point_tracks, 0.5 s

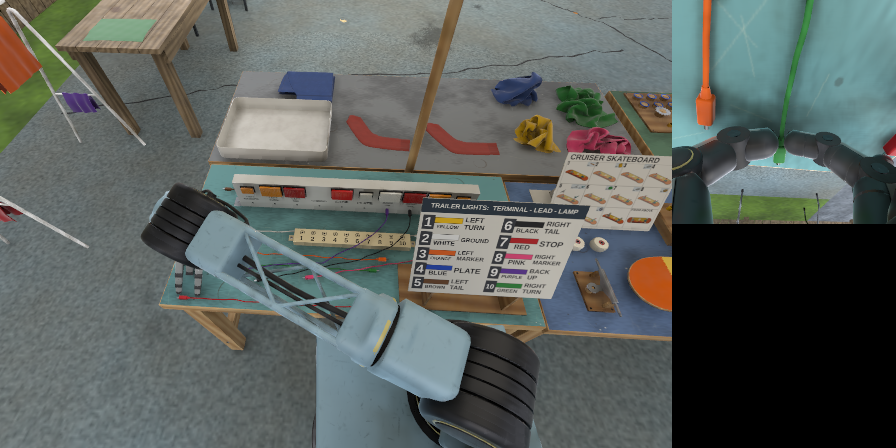R -519 144 1155, -29 60 74, 12 79 -59, 4, tips 0 -17 158, 30 114 165, 0 10 161, -30 102 173. Base. Head -2 57. Camera 1908, 0 -55 -84
0: (190.5, 244.6, 1.066)
1: (192.3, 259.9, 1.162)
2: (191.4, 265.7, 1.148)
3: (0.000, -0.017, 0.158)
4: (0.030, 0.114, 0.165)
5: (0.000, 0.010, 0.161)
6: (-0.030, 0.102, 0.173)
base: (0.000, 0.000, 0.000)
head: (-0.028, 0.988)

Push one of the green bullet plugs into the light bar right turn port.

0: (170.4, 226.2, 0.958)
1: (167.3, 241.7, 1.050)
2: (166.0, 247.0, 1.039)
3: (0.000, -0.012, 0.155)
4: (0.030, 0.099, 0.174)
5: (0.000, 0.001, 0.156)
6: (-0.030, 0.096, 0.176)
head: (-0.029, 0.987)
